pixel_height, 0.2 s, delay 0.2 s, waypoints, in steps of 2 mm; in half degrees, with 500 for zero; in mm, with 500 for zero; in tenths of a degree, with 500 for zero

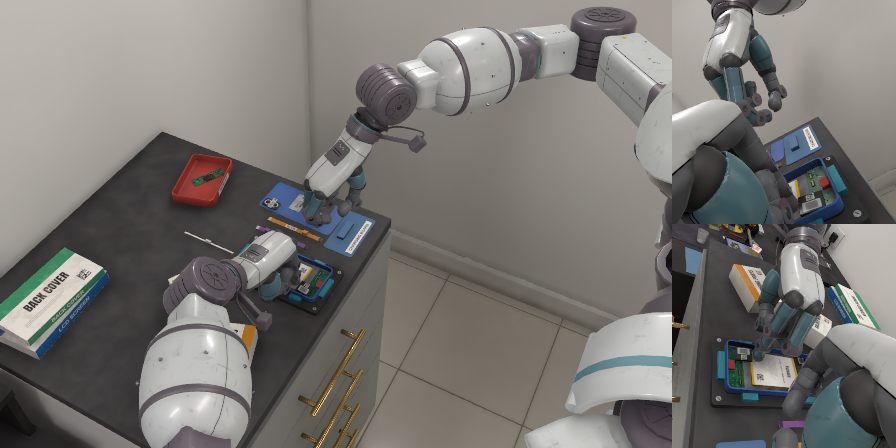R 0 936 886, 0 100 0, -85 0 -52, 5, tips 25 40 133, 27 76 135, 9 54 93. L -75 982 778, 26 92 30, -41 38 -83, 0, tips 30 -55 100, 26 -60 154, 8 -54 93. Base. Camera 1911, 0 73 68, 100 0 0

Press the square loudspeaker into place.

R333216488500500500501t500500500i500500500m500501500 L295280465501500499500t500499500i500500500m501500500 B500500499
